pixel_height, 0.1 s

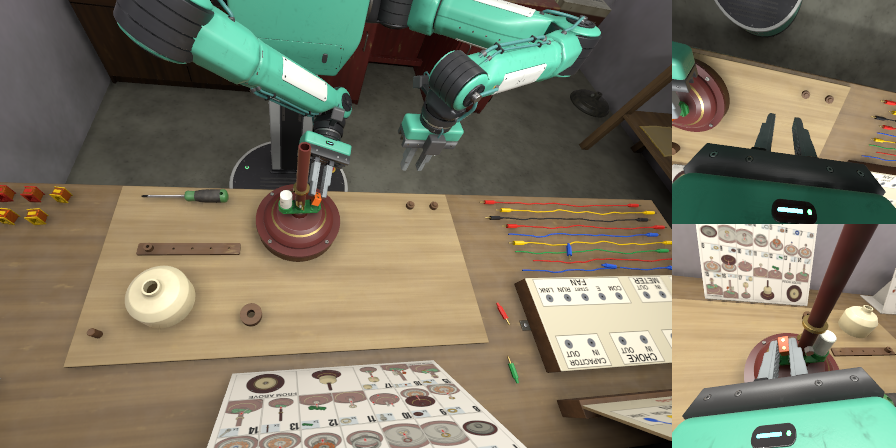R 42 554 401, -10 37 -92, -95 -31 -2, 15. L 248 500 460, 0 100 -1, 100 0 10, 26. Base. Camera 694, 13 86 50, 99 -15 0

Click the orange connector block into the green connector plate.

R317192135500500500485 L412163193 B500500500
